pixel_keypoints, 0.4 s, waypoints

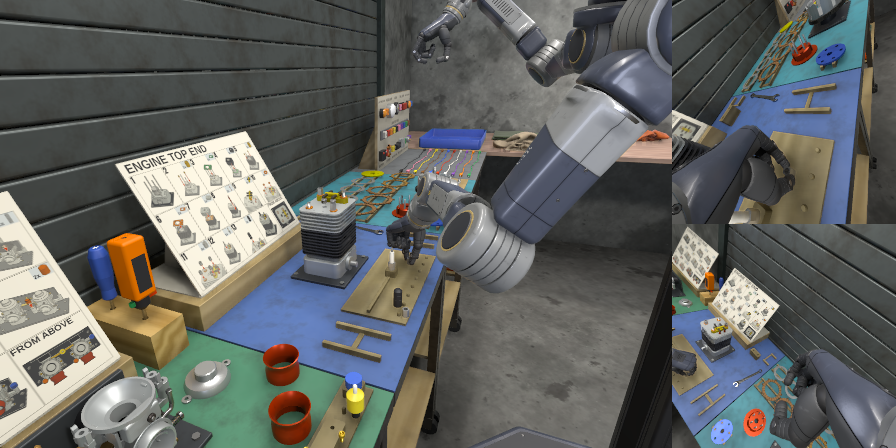R 272 -452 1077, 2 98 20, -100 1 8, 12, tips 17 28 106, 18 66 108, 7 44 74, -10 41 66, -21 39 59. L 184 85 952, 4 93 37, 37 33 -86, 1, tips 15 -36 124, 16 -58 125, 7 -44 70, -10 -40 62, -21 -40 56. Base. Camera 457, -4 -93 -37

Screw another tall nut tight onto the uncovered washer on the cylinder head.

R595194500600262500586263500t501499500i499501500m500500500r500500500l500500500 L575438469574510474572507467t501488496i502512496m500500494r500499496l500499496 B500500500
